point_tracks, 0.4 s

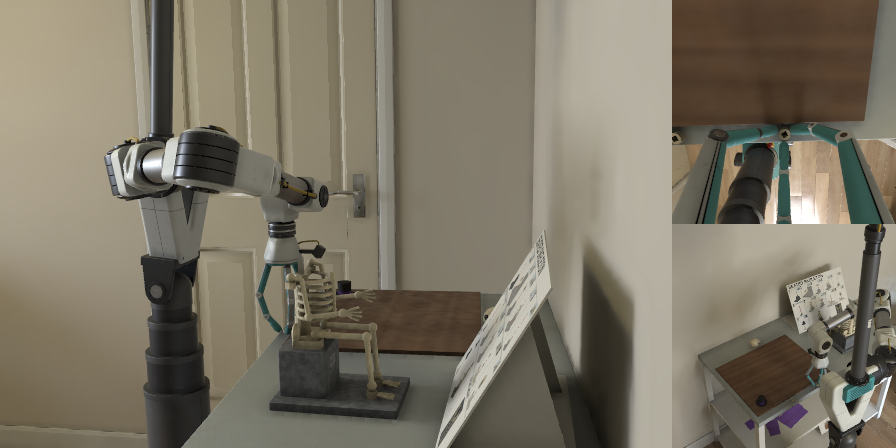R -110 226 1624, 3 99 15, -67 13 -73, 21, tips 0 -18 199, 15 9 199, -14 8 199. Camera 485, -3 -99 -16
0: (282.8, 272.6, 1.605)
1: (291.8, 323.9, 1.639)
2: (278.2, 328.4, 1.609)
3: (0.000, -0.018, 0.199)
4: (0.015, 0.009, 0.199)
5: (-0.014, 0.008, 0.199)

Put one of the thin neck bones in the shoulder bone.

0: (282.6, 273.6, 1.605)
1: (290.2, 325.3, 1.636)
2: (278.8, 328.9, 1.611)
3: (0.000, -0.013, 0.199)
4: (0.011, 0.005, 0.200)
5: (-0.014, 0.008, 0.200)
